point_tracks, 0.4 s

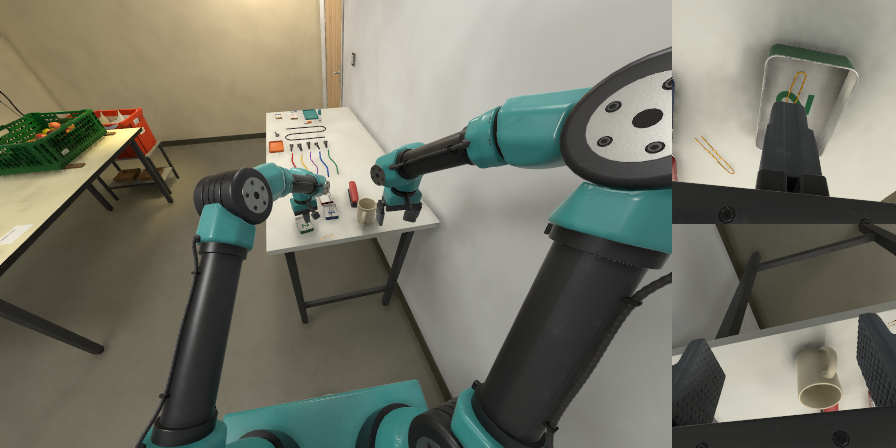R 186 -21 691, 0 71 70, -99 10 -10, 94. L -124 -26 938, 3 69 72, -93 29 -24, 0. Camera 685, 0 -71 -70
0: (403.5, 183.8, 0.607)
1: (412.8, 214.5, 0.697)
2: (377.2, 218.2, 0.685)
10: (301.4, 194.5, 0.851)
11: (303.0, 217.6, 0.936)
12: (307.6, 216.2, 0.941)

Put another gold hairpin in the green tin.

0: (403.5, 183.8, 0.607)
1: (412.8, 214.6, 0.697)
2: (377.2, 218.2, 0.685)
10: (304.1, 188.6, 0.877)
11: (307.9, 210.1, 0.968)
12: (311.8, 207.8, 0.974)
